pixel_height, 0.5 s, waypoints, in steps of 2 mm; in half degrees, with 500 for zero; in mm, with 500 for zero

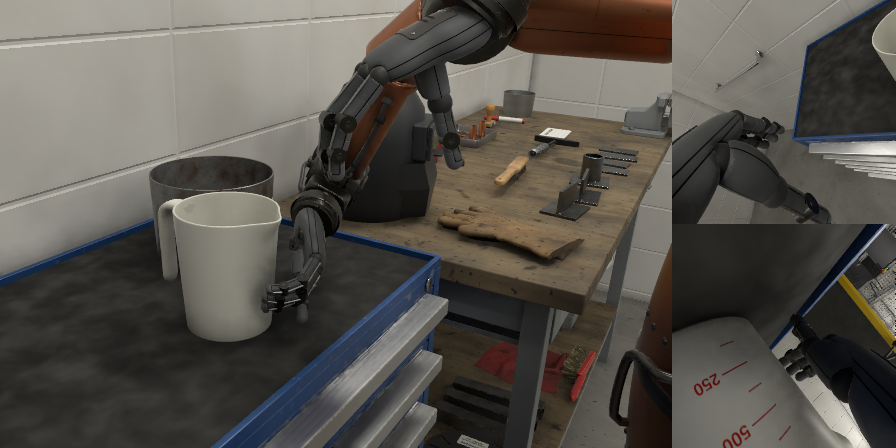R -81 334 684, -81 14 -57, 58 33 -74, 0, tips 48 86 63, 17 74 106, 3 74 105, -11 76 102. L 48 131 489, 0 100 0, 97 0 25, 81, tips 13 10 103, 18 -89 104, 3 -89 105, -11 -90 102. Camera 1360, 1 35 93, 100 -3 0

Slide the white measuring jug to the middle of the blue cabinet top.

R220282511500509500501t500500500i500500500m500501501r500500500 L393158614
